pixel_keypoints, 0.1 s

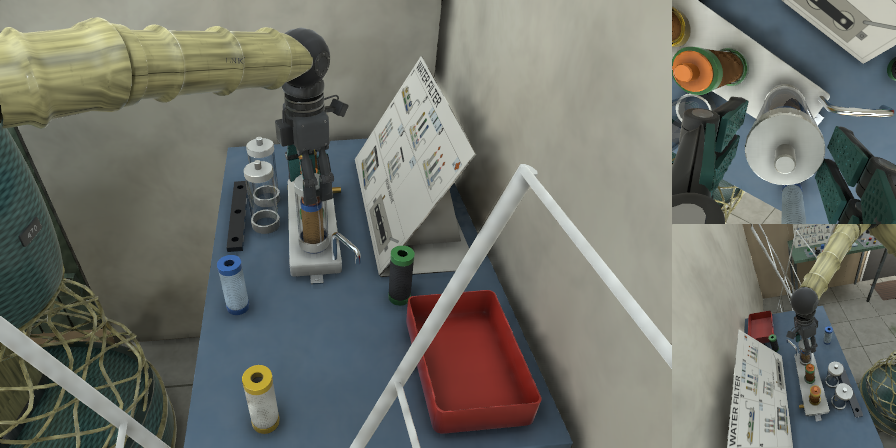R -47 -75 952, 2 78 63, 38 58 -72, 70. Camera 721, -3 -78 -63

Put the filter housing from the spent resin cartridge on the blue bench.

R469348499477416501470459497
